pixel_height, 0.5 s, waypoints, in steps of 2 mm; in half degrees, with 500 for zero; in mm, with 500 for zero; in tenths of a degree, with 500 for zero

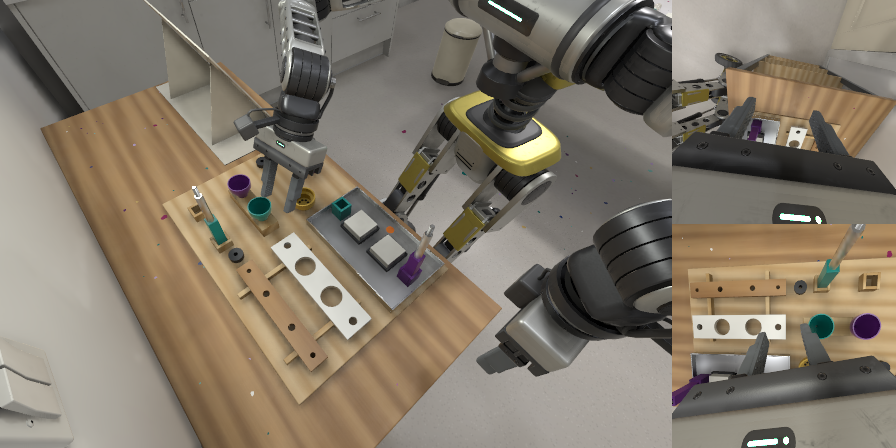R -90 449 359, -26 90 -34, -79 0 61, 45. L 220 388 101, 0 100 0, -79 0 -61, 76. Base. Camera 1398, 2 83 56, 100 -3 0

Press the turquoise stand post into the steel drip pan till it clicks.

R219199468500535501500 L510338505 B500500500
